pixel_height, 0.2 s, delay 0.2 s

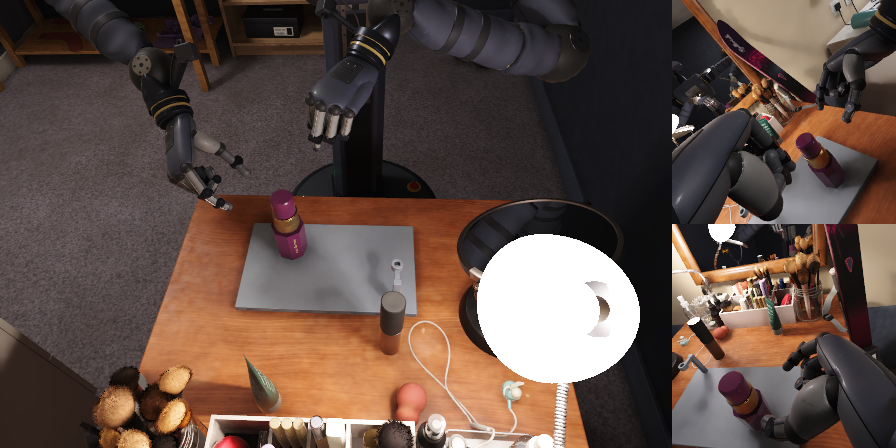R -191 518 497, 70 69 -18, -26 2 -96, 39, tips 15 10 124, 15 84 125, 6 44 74, -10 40 66, -21 39 59. L -53 471 538, -26 94 -22, 52 33 79, 0, tips 21 -44 80, 17 -46 124, 6 -44 75, -10 -40 66, -22 -39 59. Camera 674, -4 78 62, 100 5 0

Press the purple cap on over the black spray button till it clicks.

done
